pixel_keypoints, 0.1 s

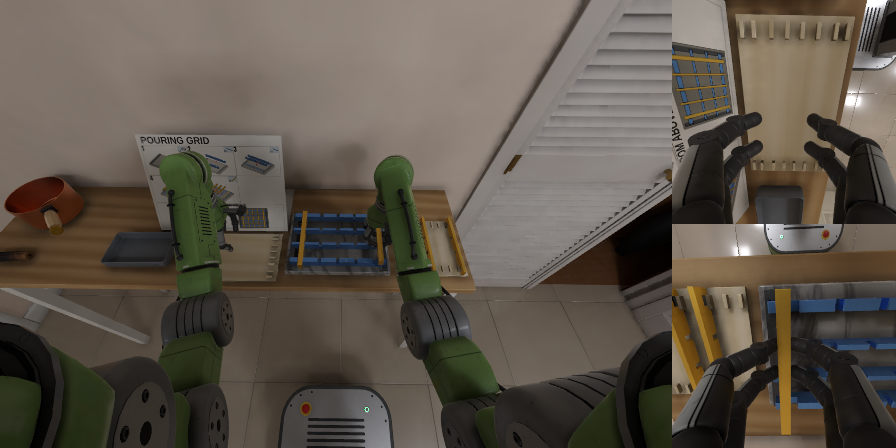R 127 43 771, 1 59 81, -100 -1 2, 7, tips 18 -11 145, 18 12 145, -18 12 146, -18 -11 146. L -315 40 756, -1 59 81, -1 81 -59, 50, tips 19 33 147, 18 -33 147, -18 -33 147, -18 33 147. Base. Camera 719, 0 -60 -80

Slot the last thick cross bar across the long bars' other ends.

R543482503541520503535520503t500526485i500463477m500464476r500538474 L374480500387535500393504500t500500500i500500500m500500500r500500500 B500500500
